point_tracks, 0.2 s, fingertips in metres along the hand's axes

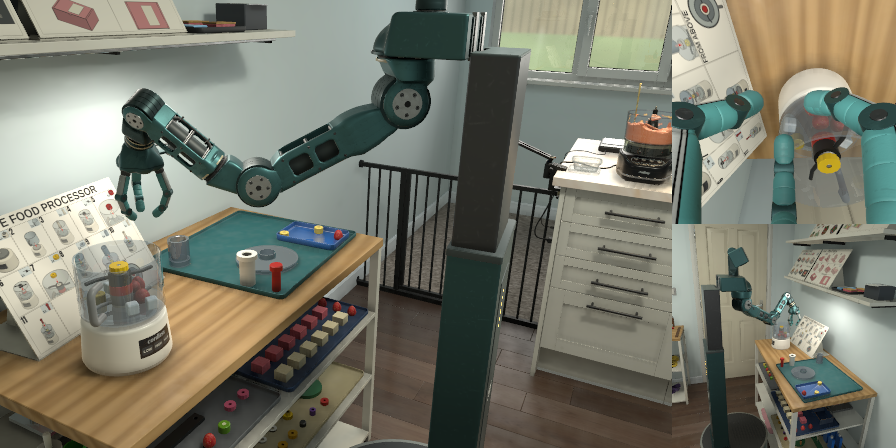R -421 -31 1280, -5 93 36, 49 34 -80, 39, tips 0 -28 152, 24 14 152, -25 14 153. Base. Camera 699, 2 -94 -35
0: (138.7, 155.5, 1.238)
1: (139.3, 204.7, 1.304)
2: (145.4, 213.3, 1.257)
3 thumb: (0.000, -0.028, 0.152)
4 index: (0.024, 0.014, 0.152)
5 middle: (-0.025, 0.014, 0.153)
base: (0.000, 0.000, 0.000)

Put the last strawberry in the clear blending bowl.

0: (151.1, 149.4, 1.296)
1: (152.0, 196.2, 1.365)
2: (155.8, 204.8, 1.315)
